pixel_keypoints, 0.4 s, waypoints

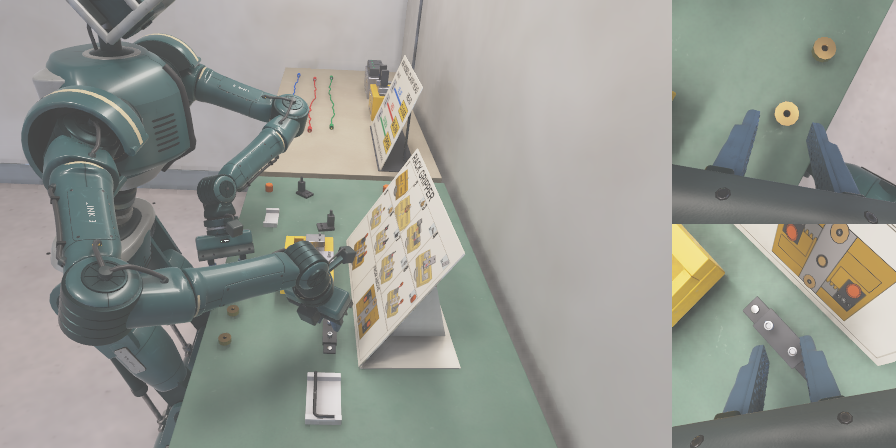R -15 185 943, 16 58 80, 86 31 -40, 30. L -215 138 1010, 13 99 8, -95 14 -27, 44. Base. Camera 705, 5 -85 -53

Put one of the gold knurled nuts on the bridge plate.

L387538499381627499412618501
